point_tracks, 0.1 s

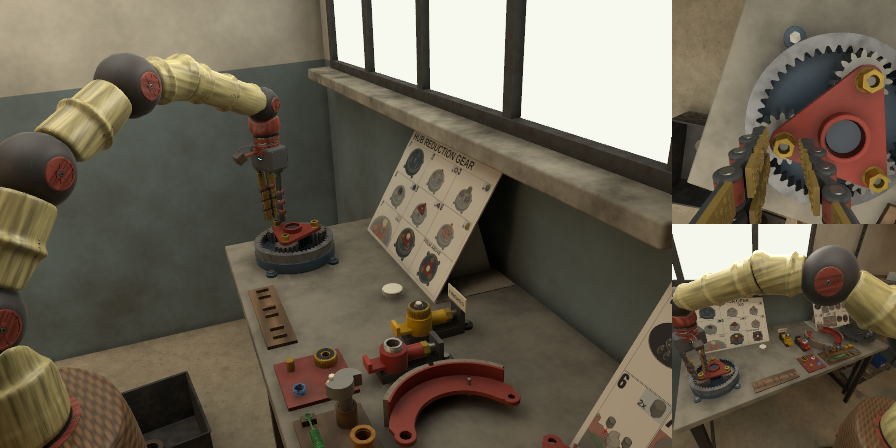R -153 -29 1439, 8 92 39, 66 25 -71, 27. Camera 1432, -8 -92 -39
0: (269.2, 167.1, 1.392)
1: (269.8, 209.7, 1.456)
2: (280.5, 214.0, 1.422)

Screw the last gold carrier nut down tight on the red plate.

0: (269.2, 167.1, 1.392)
1: (266.6, 211.5, 1.446)
2: (283.6, 212.3, 1.431)
